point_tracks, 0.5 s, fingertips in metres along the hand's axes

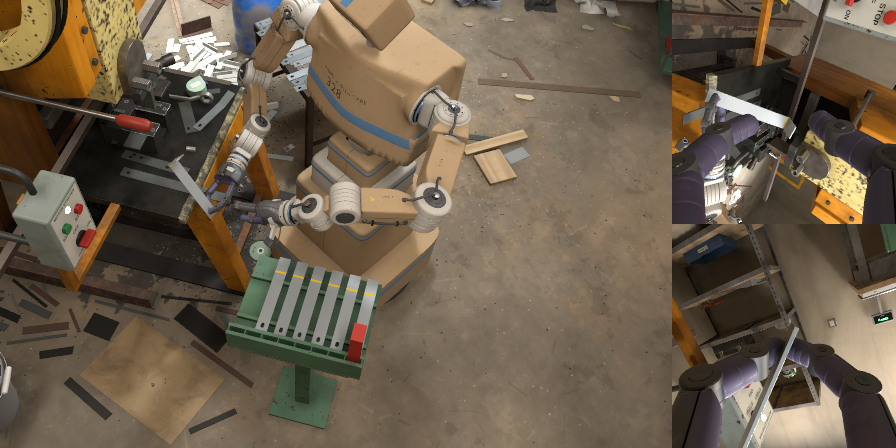R -355 -42 1907, -41 83 -38, 83 16 -54, 0, tips 0 -7 145, 0 7 146. L -237 -25 1636, -83 0 56, -52 -35 -78, 35, tips 0 26 146, 0 -26 147. Base. Camera 1655, 5 -56 -83
0: (229.2, 173.9, 1.952)
1: (206.8, 207.5, 1.912)
2: (211.9, 208.6, 1.901)
3 thumb: (0.000, -0.007, 0.145)
4 index: (0.000, 0.007, 0.146)
10: (275.7, 212.3, 1.569)
11: (229.7, 208.7, 1.614)
12: (244.2, 216.9, 1.657)
13 thumb: (0.000, 0.026, 0.146)
14 index: (0.000, -0.026, 0.147)
base: (0.000, 0.000, 0.000)

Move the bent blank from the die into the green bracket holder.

0: (231.3, 190.0, 1.885)
1: (221.5, 229.5, 1.840)
2: (228.4, 229.3, 1.835)
3 thumb: (0.000, 0.022, 0.127)
4 index: (0.000, -0.031, 0.118)
10: (278.4, 224.8, 1.536)
11: (231.0, 214.0, 1.575)
12: (243.2, 225.6, 1.618)
